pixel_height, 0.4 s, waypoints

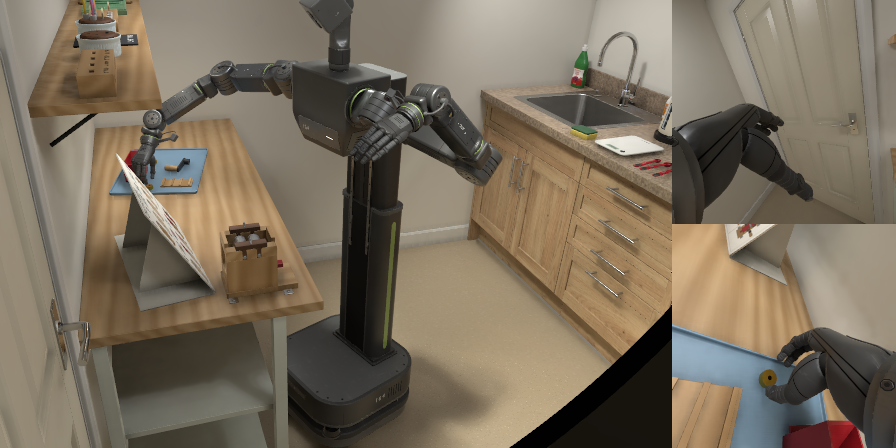R -634 878 1961, 0 100 0, -31 0 -95, 35, tips 13 16 105, 20 64 105, 6 64 105, -8 34 56, -18 33 50. L 67 473 1199, -60 79 -16, 33 42 84, 81, tips 13 10 103, 18 -89 104, 3 -90 105, -11 -90 102, -24 -88 86. Base. Camera 924, 1 47 88, 100 -2 0

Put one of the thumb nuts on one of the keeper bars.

R148185020500500500487t499507500i500494500m500493500r500500500l500500500 L362154451 B500500500
